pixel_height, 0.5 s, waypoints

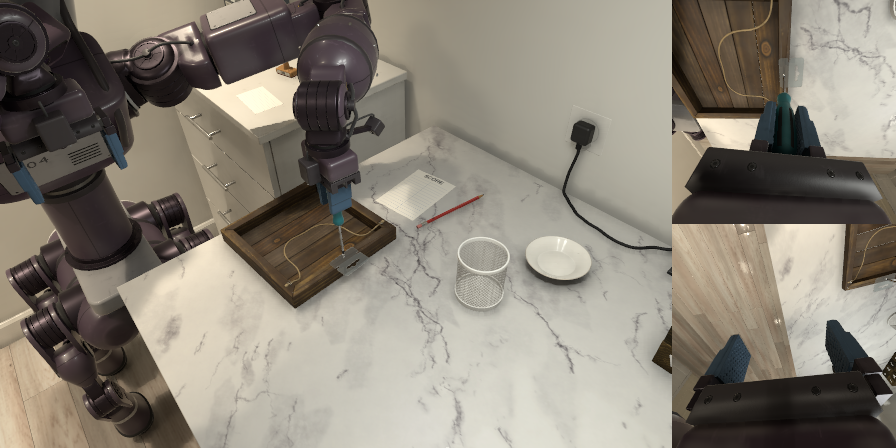R -363 334 519, 0 100 0, 81 0 59, 94. L -55 523 660, 1 100 -1, 50 -1 -86, 22. Camera 694, -7 66 75, 99 10 0

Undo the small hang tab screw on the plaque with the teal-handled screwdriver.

R075171360 L334198172501627500478
